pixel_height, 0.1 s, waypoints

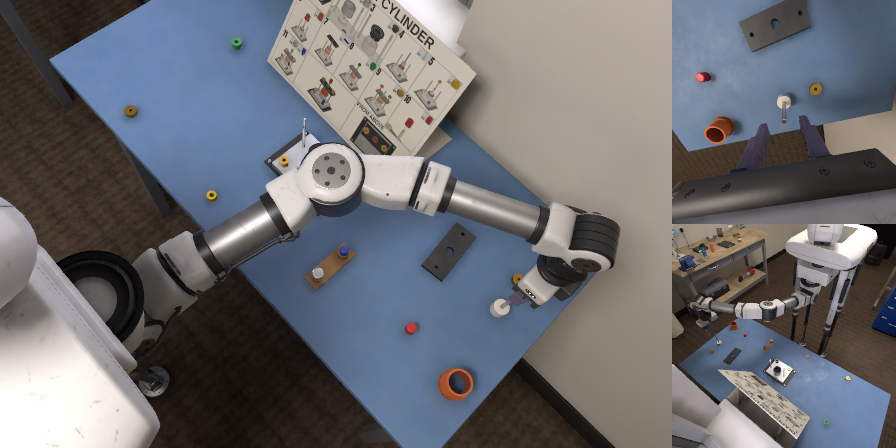R 399 878 256, 1 100 -1, 73 0 69, 42. Base. Camera 1021, 7 92 39, 100 -8 0

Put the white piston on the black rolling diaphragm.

R523290135501499500479 B500500500
